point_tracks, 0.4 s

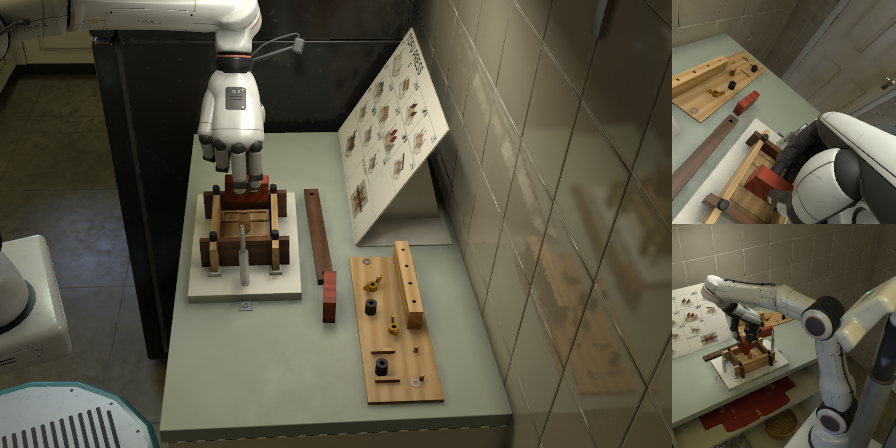R -163 -86 1375, -9 69 72, 8 72 -69, 17, tips 22 48 176, 34 86 178, 9 85 178, -14 61 80, -31 59 72. Base. Camera 950, 3 -78 -62
0: (245.5, 124.0, 1.289)
1: (245.4, 169.1, 1.388)
2: (245.4, 182.7, 1.362)
3: (0.022, 0.048, 0.176)
4: (0.034, 0.086, 0.178)
5: (0.009, 0.085, 0.178)
6: (-0.014, 0.061, 0.080)
7: (-0.031, 0.059, 0.072)
base: (0.000, 0.000, 0.000)

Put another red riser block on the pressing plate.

0: (241.7, 124.5, 1.302)
1: (241.4, 171.0, 1.397)
2: (241.3, 179.3, 1.382)
3: (0.023, 0.065, 0.171)
4: (0.033, 0.077, 0.175)
5: (0.008, 0.077, 0.174)
6: (-0.015, 0.061, 0.080)
7: (-0.030, 0.059, 0.073)
